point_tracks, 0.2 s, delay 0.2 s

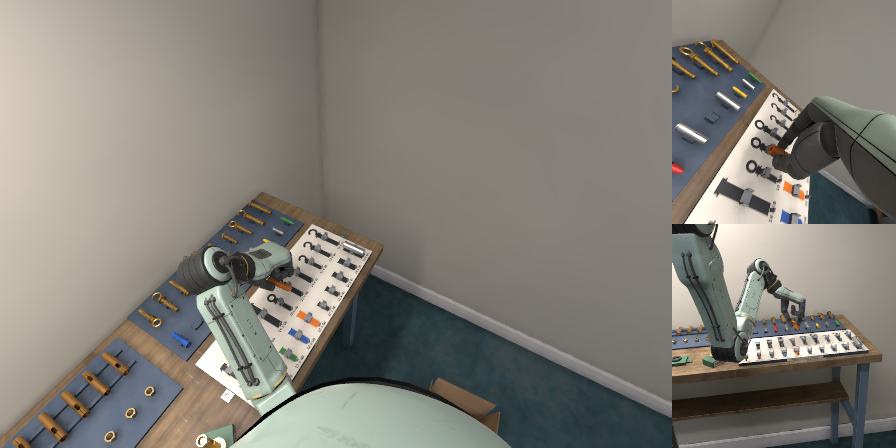R -153 140 797, 10 65 75, 54 -67 51, 2, tips 20 40 149, 21 69 151, 9 54 76, -13 51 68. Base. Camera 790, 0 -65 -76
0: (260.6, 251.0, 0.706)
1: (270.9, 282.6, 0.791)
2: (276.6, 275.7, 0.802)
3: (0.020, 0.040, 0.149)
4: (0.021, 0.069, 0.151)
5: (0.009, 0.054, 0.076)
6: (-0.013, 0.051, 0.068)
base: (0.000, 0.000, 0.000)

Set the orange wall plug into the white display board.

0: (286.8, 276.7, 0.689)
1: (295.2, 306.1, 0.774)
2: (300.1, 299.6, 0.784)
3: (0.021, 0.053, 0.145)
4: (0.023, 0.056, 0.147)
5: (0.008, 0.053, 0.076)
